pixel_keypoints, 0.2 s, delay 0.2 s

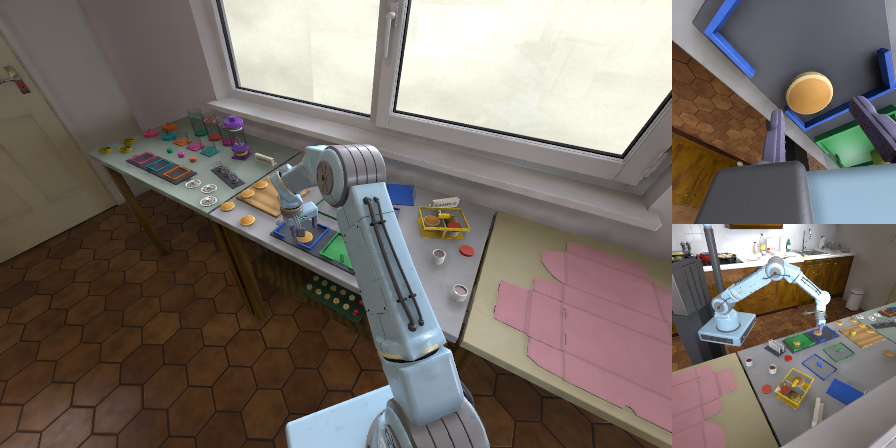R -131 29 880, 0 74 67, 83 -37 41, 65. Base. Head -18 42. Camera 1461, 0 -74 -67

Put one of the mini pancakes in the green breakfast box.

R456476519448527516471512516
